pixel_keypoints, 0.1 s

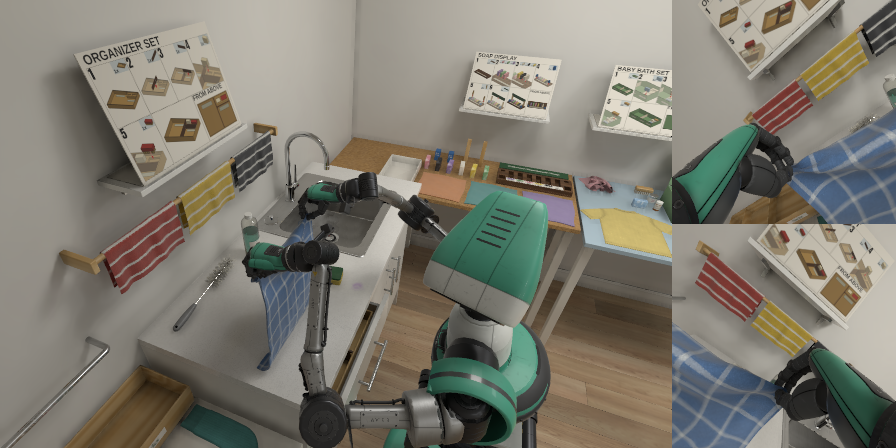R -84 -24 1165, -40 63 66, -84 -55 2, 0, tips 16 43 122, 23 56 124, 6 54 124, -10 43 56, -22 42 51. L -189 122 959, -39 64 66, 85 53 -2, 0, tips 16 -43 122, 23 -55 124, 6 -53 123, -11 -43 56, -22 -42 51. Base. Camera 1164, 1 -81 -59

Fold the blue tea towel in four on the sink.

R486445499t500509497i499494498m500495498r500500500l500500500 L437528499426576499419569499t501490496i499506498m500503498r500500500l500500500 B501500500
